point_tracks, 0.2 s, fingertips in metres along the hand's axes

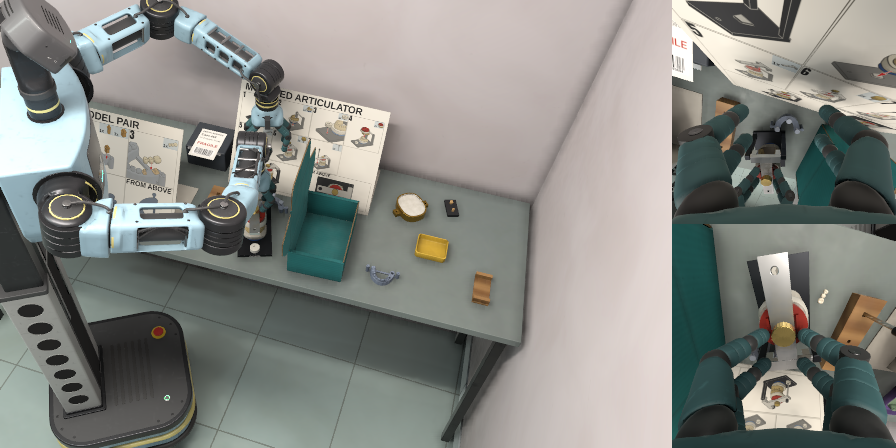R -213 -58 1658, -8 57 82, -100 -7 -4, 29, tips 19 -22 131, 19 22 131, -19 23 131, -19 -23 131. L -186 -221 1725, -7 64 77, 99 -2 11, 72, tips 19 44 131, 19 -45 131, -19 -45 131, -19 44 131. Base. Camera 2193, 8 -63 -77
0: (252.4, 171.9, 1.560)
1: (263.1, 201.6, 1.659)
2: (244.5, 200.2, 1.657)
3 thumb: (0.019, -0.022, 0.131)
4 index: (0.019, 0.022, 0.131)
5 middle: (-0.019, 0.023, 0.131)
6 ring: (-0.019, -0.023, 0.131)
10: (266.2, 107.8, 1.633)
11: (283.8, 141.9, 1.730)
12: (249.7, 142.1, 1.720)
13 thumb: (0.019, 0.044, 0.131)
14 index: (0.019, -0.045, 0.131)
15 middle: (-0.019, -0.045, 0.131)
16 ring: (-0.019, 0.044, 0.131)
base: (0.000, 0.000, 0.000)

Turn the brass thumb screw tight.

0: (250.9, 172.3, 1.559)
1: (258.2, 198.2, 1.666)
2: (241.6, 204.7, 1.647)
5 middle: (-0.019, 0.022, 0.131)
10: (266.3, 107.9, 1.633)
11: (283.7, 142.0, 1.730)
12: (249.8, 142.1, 1.720)
14 index: (0.019, -0.044, 0.131)
15 middle: (-0.019, -0.044, 0.131)
